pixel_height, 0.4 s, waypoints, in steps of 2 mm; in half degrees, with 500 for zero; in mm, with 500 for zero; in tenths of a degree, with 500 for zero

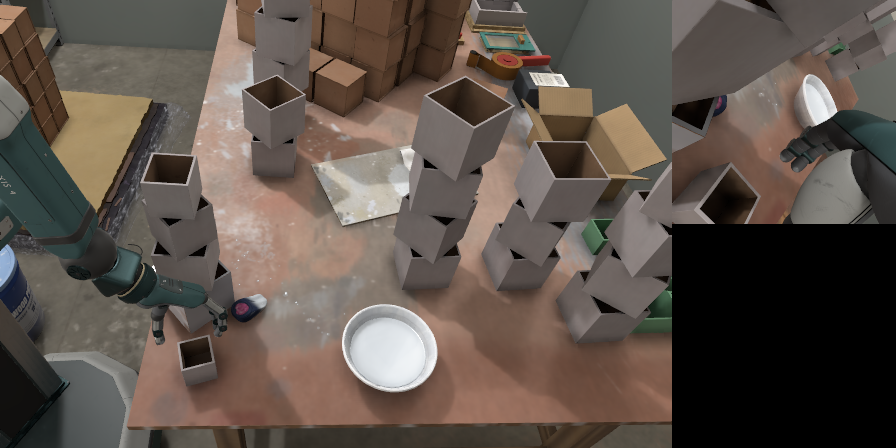R -195 795 444, 6 97 -25, 95 2 30, 81, tips 15 -1 125, 21 95 126, 4 95 125. Base. Camera 1709, 6 74 67, 100 -8 0

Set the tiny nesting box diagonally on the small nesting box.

R191338447498498499501t500500500i500500500m500499500 B500500500
